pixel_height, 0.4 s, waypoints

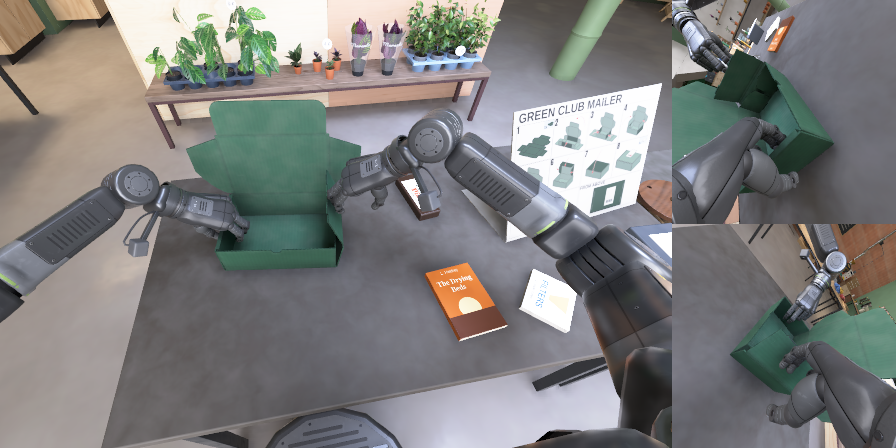R 49 462 434, -1 97 26, -100 0 -4, 56, tips 15 11 125, 23 82 126, 6 83 125, -10 40 66, -21 39 60. L -244 549 422, -1 96 28, -100 1 -5, 33, tips 15 -23 125, 24 -70 125, 6 -71 126, -10 -40 66, -21 -39 60. Base. Head -10 48. Camera 596, 1 77 64, 100 -1 0

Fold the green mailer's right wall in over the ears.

R327215104500500500501t500500500m499500500r500500500l500500500 L228237036497500501499t500500500i499499499m500500500r500499507l499500499 B500500500
